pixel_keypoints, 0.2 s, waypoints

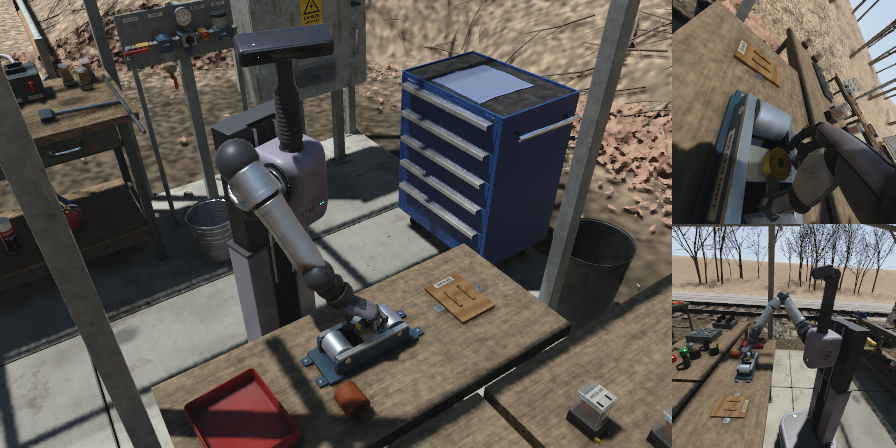R 67 246 1257, 4 81 58, 100 1 -9, 28, tips 13 11 90, 13 67 92, 5 37 62, -8 34 55. Base. Camera 1870, -4 -81 -59

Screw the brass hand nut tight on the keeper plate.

R526598501520660493534649510t499499501i500500500m500500500r500500500 B500500500
